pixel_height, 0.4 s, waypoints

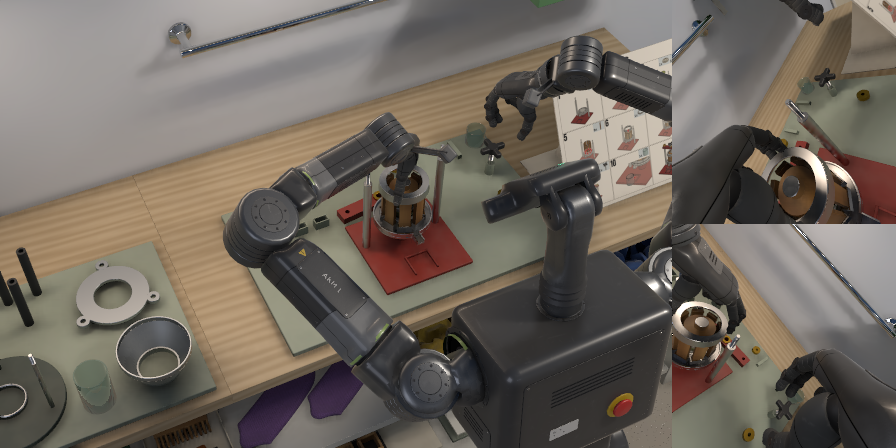R 311 1169 1300, 0 100 0, -71 0 70, 43, tips 15 18 124, 24 76 125, 6 76 125, -10 40 66, -21 39 60. L 119 1260 1255, 0 100 2, -26 2 -97, 88, tips 15 6 125, 23 -97 125, 6 -97 126, -10 -43 56, -22 -42 51. Base. Camera 1434, -1 74 67, 100 1 0

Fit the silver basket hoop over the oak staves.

R508125265500500500501t500500500i500500500m500500500r500500499l499501499 L403182164498500499485t502452498i497527500m500523497r500501500l501501501 B500500500
